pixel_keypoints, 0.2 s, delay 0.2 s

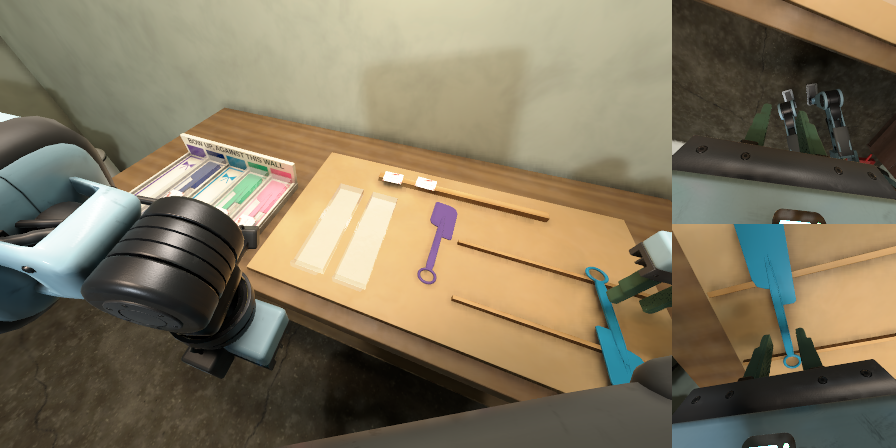R 464 117 382, 0 66 75, -93 -28 24, 33. L -108 164 324, 0 65 76, 95 24 -21, 36. Base. Head -8 49. Camera 437, 0 -66 -75

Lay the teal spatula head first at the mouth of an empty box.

R851572594791634575759619569 L386631502436694501399673501 B500500500
